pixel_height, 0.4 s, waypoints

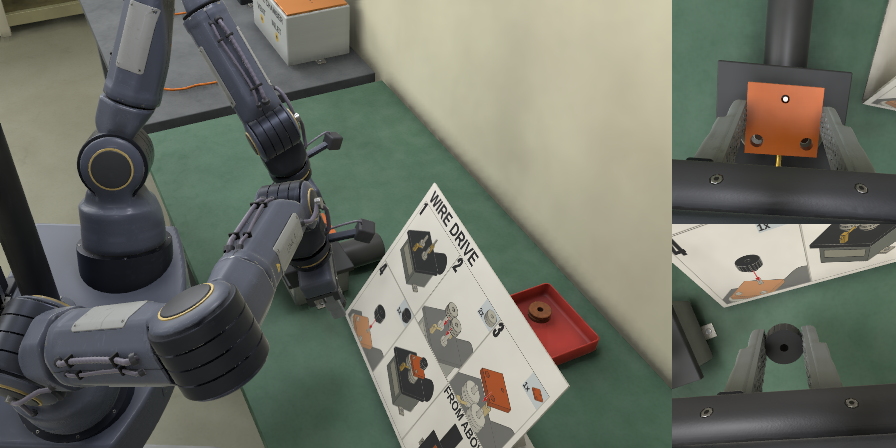R -4 858 812, 28 95 15, 13 11 -98, 28. L -40 892 1033, 28 95 12, 40 0 -92, 59. Base. Camera 1023, 0 65 76, 100 0 0

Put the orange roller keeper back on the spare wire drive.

R335300165500500501472 L315227121499501500491 B500500500
